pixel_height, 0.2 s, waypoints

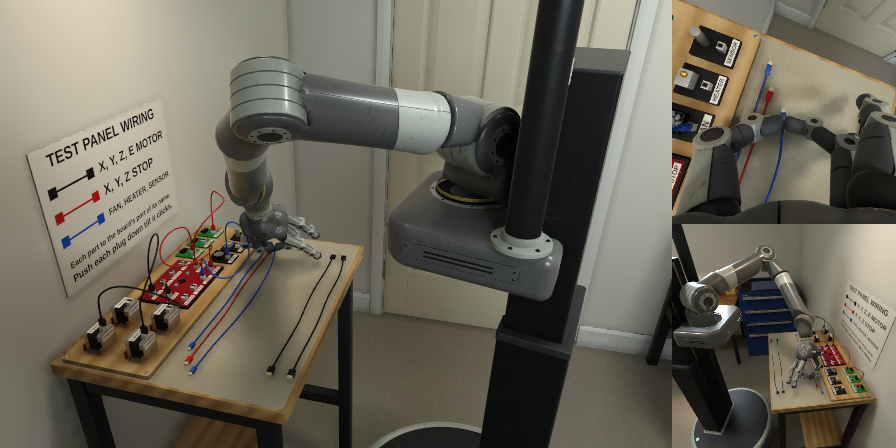R -160 660 1166, 9 85 51, 99 -11 0, 0, tips 0 -14 158, 30 101 173, 0 10 160, -30 104 172. Base. Camera 694, 0 45 89, 100 1 0

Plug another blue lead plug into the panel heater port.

R274247035500500500499t500506496i500495502m500491495r500492503 B500500500
